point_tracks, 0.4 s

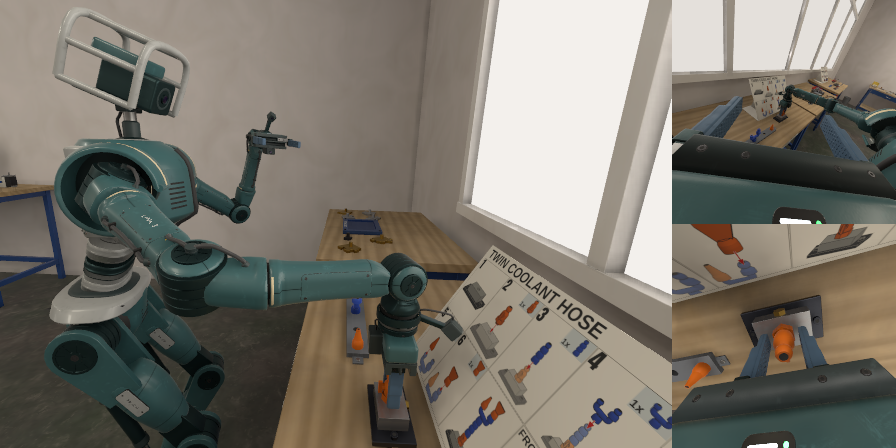R 95 283 536, -4 97 24, -3 24 -97, 40. L -177 -259 1002, 55 28 -78, -83 6 -56, 110. Base. Camera 455, 3 -97 -24
0: (396.2, 325.9, 0.507)
1: (388.0, 375.6, 0.565)
2: (393.0, 402.0, 0.507)
10: (265.7, 139.4, 1.096)
11: (260.4, 140.5, 0.965)
12: (298.0, 143.7, 1.038)
base: (0.000, 0.000, 0.000)

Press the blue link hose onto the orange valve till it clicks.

0: (396.7, 297.3, 0.506)
1: (388.5, 350.0, 0.564)
2: (393.8, 373.5, 0.506)
10: (265.7, 139.3, 1.096)
11: (260.5, 140.4, 0.965)
12: (298.0, 143.7, 1.038)
